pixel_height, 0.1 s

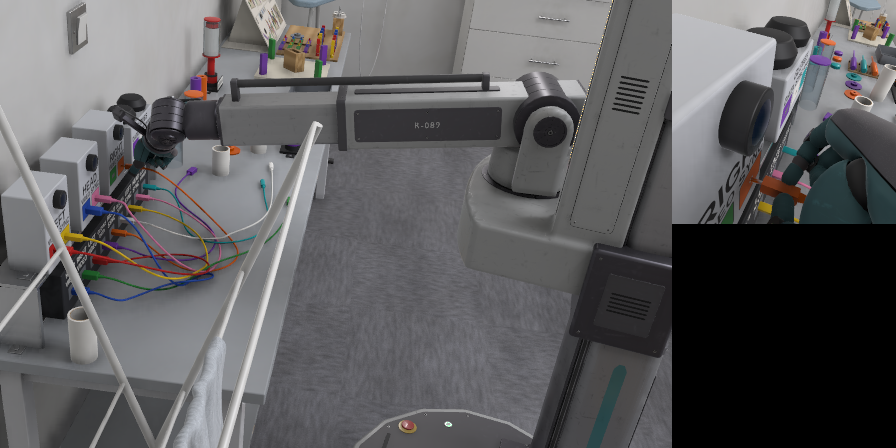R -350 722 1468, -47 88 5, 10 -1 100, 0, tips 16 37 104, 19 58 103, 7 32 70, -8 29 63, -17 31 56. Base. Camera 874, 5 48 88, 99 -10 0

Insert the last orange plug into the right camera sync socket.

R132170152500501500500t501505496i501493497m500500500r500500499l501500501 B500500500
